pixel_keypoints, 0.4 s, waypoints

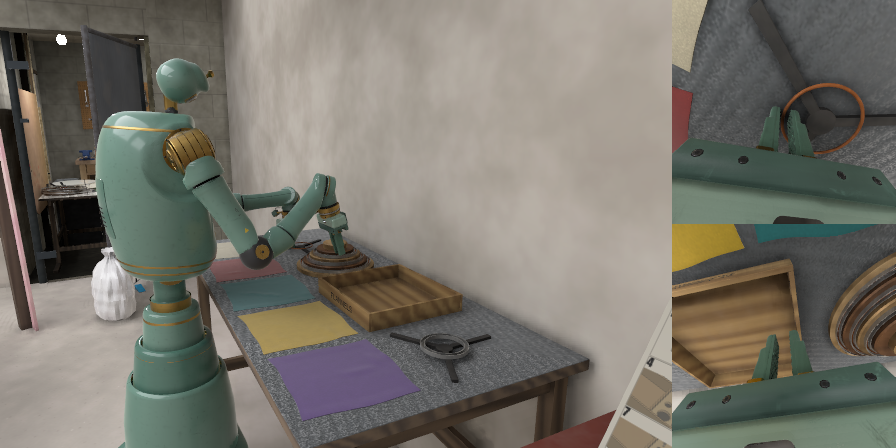R 11 81 1470, 24 92 32, -47 -18 87, 16. L -193 93 1990, 1 98 22, 77 -14 62, 12. Base. Camera 540, -1 -98 -22

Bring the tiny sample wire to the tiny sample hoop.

R493485500 L453490500456530498452532502 B500500500
